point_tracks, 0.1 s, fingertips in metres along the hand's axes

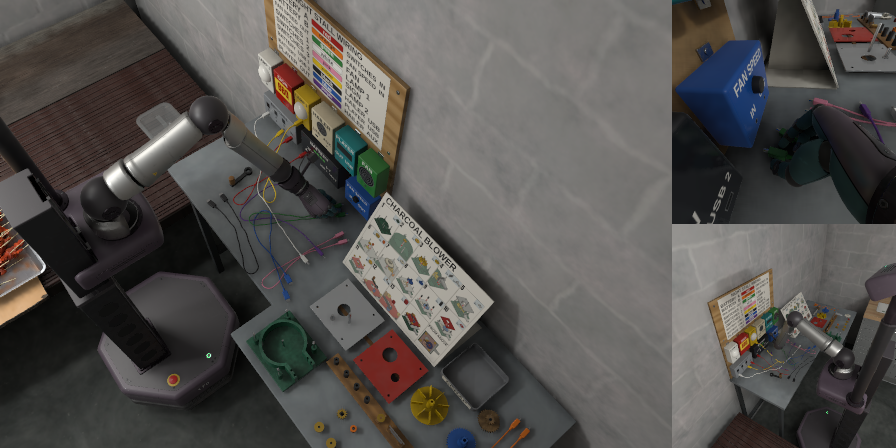R -1 -60 1903, 54 14 83, 47 77 -43, 9, tips 15 30 125, 15 63 125, 6 43 74, -10 40 66, -21 39 60. Base. Camera 1634, 1 -50 -87
0: (314.0, 198.4, 1.803)
1: (332.7, 201.5, 1.909)
2: (336.7, 208.2, 1.897)
3 thumb: (0.015, 0.030, 0.125)
4 index: (0.015, 0.063, 0.125)
5 middle: (0.006, 0.043, 0.074)
6 ring: (-0.010, 0.040, 0.066)
7 little: (-0.021, 0.039, 0.060)
base: (0.000, 0.000, 0.000)

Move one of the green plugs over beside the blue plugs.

0: (314.0, 198.6, 1.804)
1: (333.2, 202.6, 1.908)
2: (336.2, 207.5, 1.899)
3 thumb: (0.014, 0.036, 0.125)
4 index: (0.015, 0.059, 0.125)
